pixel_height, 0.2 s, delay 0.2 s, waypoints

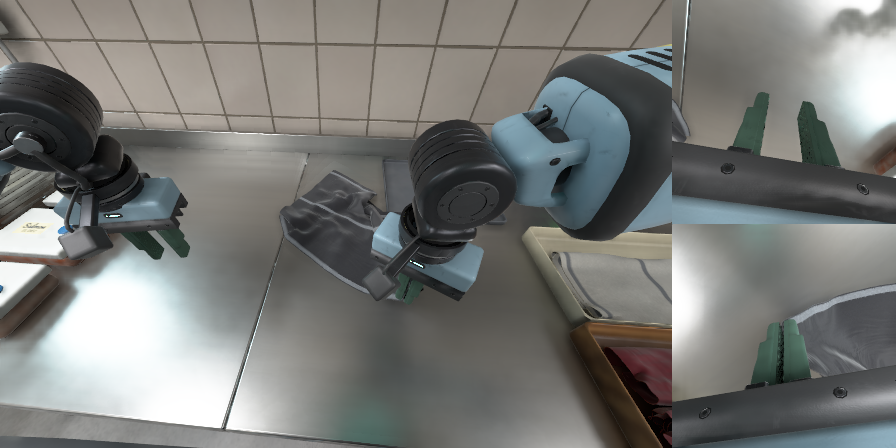R 103 327 179, 2 100 3, -84 0 54, 3. L -257 296 234, -1 100 9, -99 0 -10, 29. Base. Head 3 46. Camera 404, 0 72 70, 100 0 0

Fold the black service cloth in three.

R365317057496521503503 L168248109 B500500500
